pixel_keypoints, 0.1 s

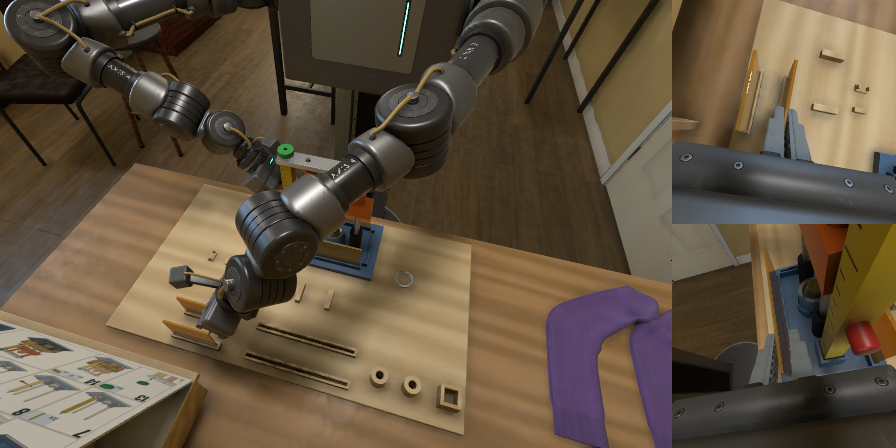R -68 -58 745, 72 56 40, -27 76 -59, 14. L -217 148 600, -57 36 74, 27 -76 59, 3. Base. Camera 1442, 2 -61 -80

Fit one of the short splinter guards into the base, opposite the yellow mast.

L399599490378615489373629494 B500500500
